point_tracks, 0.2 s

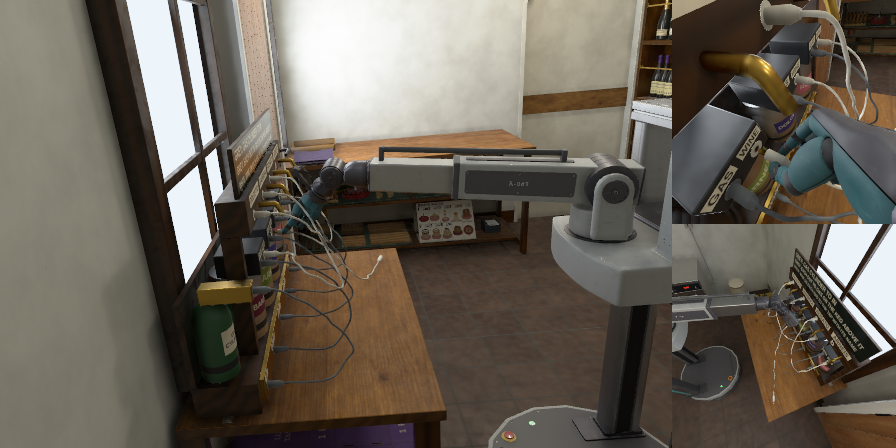R -145 19 1445, -55 83 -8, -14 0 99, 0, tips 19 37 121, 16 63 122, 7 33 70, -8 29 64, -17 31 57. Base. Camera 798, -8 -94 -34
0: (308.0, 195.5, 1.455)
1: (285.1, 229.5, 1.435)
2: (284.9, 229.5, 1.455)
3: (0.019, 0.037, 0.121)
4: (0.016, 0.063, 0.122)
5: (0.007, 0.033, 0.070)
6: (-0.008, 0.029, 0.064)
7: (-0.017, 0.031, 0.057)
base: (0.000, 0.000, 0.000)

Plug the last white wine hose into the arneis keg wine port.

0: (306.6, 195.2, 1.455)
1: (283.7, 229.3, 1.435)
2: (283.4, 229.2, 1.455)
3: (0.020, 0.043, 0.119)
4: (0.017, 0.056, 0.120)
6: (-0.008, 0.029, 0.063)
7: (-0.016, 0.031, 0.057)
